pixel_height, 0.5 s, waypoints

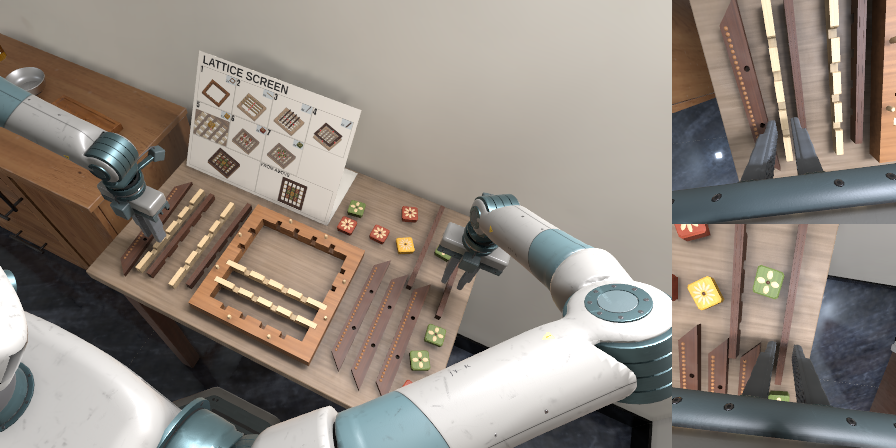R 311 881 428, 0 100 0, 91 0 -43, 25. L -367 880 528, 0 100 0, 91 0 -42, 21. Base. Camera 940, 5 84 54, 100 -5 0

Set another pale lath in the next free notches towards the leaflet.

R453279058 L158241018500500501500 B500500500
